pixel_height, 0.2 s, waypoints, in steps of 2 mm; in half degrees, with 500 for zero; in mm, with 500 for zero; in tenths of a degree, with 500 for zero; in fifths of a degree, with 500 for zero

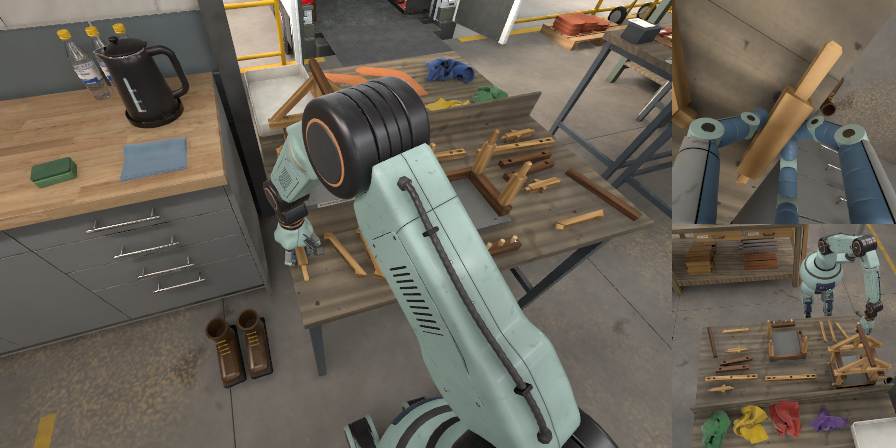R -104 718 442, -1 100 0, -96 -1 -28, 19, tips 0 -25 146, 8 11 142, -9 11 142. Base. Head -17 53. Camera 1526, 0 80 61, 100 0 0

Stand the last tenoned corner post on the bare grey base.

R297251413497504500485t500521490i499484496m502484495 B500500500
